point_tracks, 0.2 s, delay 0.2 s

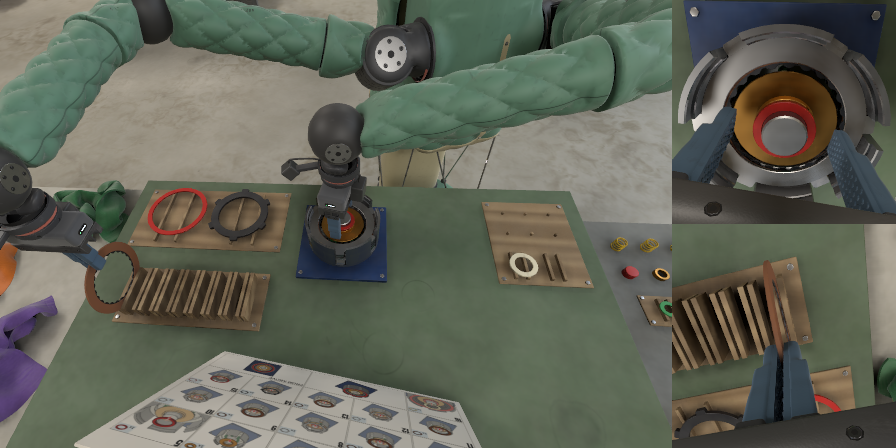R -419 66 569, 4 57 82, -100 -4 8, 3. L 11 -15 659, 4 57 82, 28 -80 53, 73. Camera 629, -5 -57 -82
0: (38.5, 221.3, 0.470)
1: (99.0, 261.4, 0.568)
2: (86.7, 260.7, 0.570)
10: (338.4, 174.4, 0.560)
11: (346.6, 198.0, 0.684)
12: (333.8, 234.4, 0.634)

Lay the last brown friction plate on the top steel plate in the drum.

0: (10.9, 180.1, 0.409)
1: (89.2, 232.6, 0.505)
2: (77.9, 232.6, 0.508)
10: (341.5, 158.5, 0.498)
11: (335.3, 188.9, 0.620)
12: (321.8, 222.8, 0.573)
